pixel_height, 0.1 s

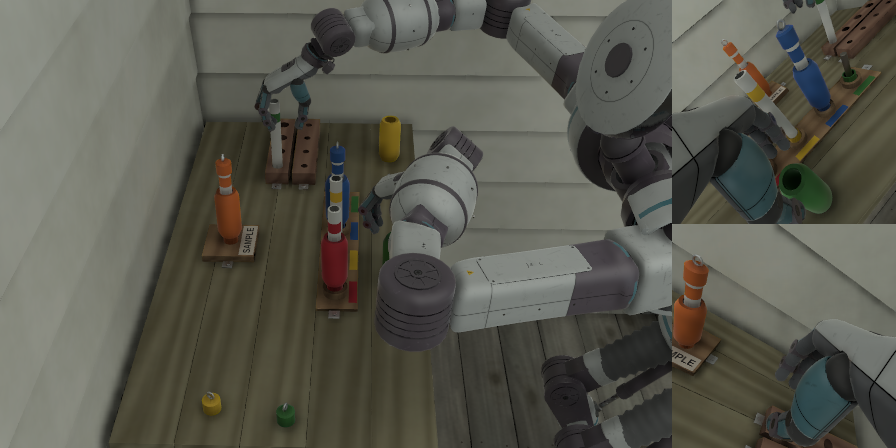R -126 1021 1766, 1 100 0, -100 1 9, 44, tips 22 26 153, 34 90 155, 9 90 154. L 125 1091 1439, 0 100 0, 93 0 -37, 69, tips 21 -13 153, 34 -102 155, 9 -102 155. Base. Camera 1240, 0 60 80, 100 0 0

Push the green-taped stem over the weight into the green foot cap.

R273103246501496501499t500500500i500500500m500500500 L396226148500500500500t500500500i500500500m500500500
